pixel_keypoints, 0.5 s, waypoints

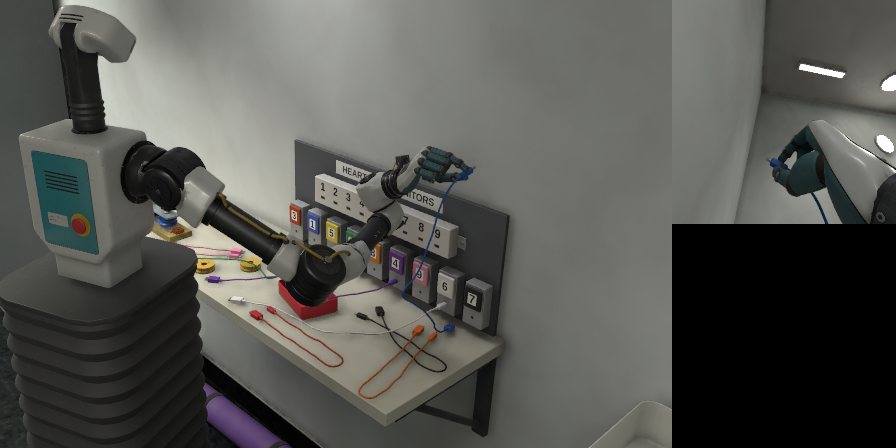R 261 -108 1503, 90 26 -36, -8 -70 -71, 1, tips 16 36 124, 16 58 125, 7 45 62, -10 44 55, -22 42 51. Base. Camera 1829, 1 -91 -41

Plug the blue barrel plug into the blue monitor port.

R575333472633346475632338478t502512496i502487495m500500500r500499500l500500500 B500500500
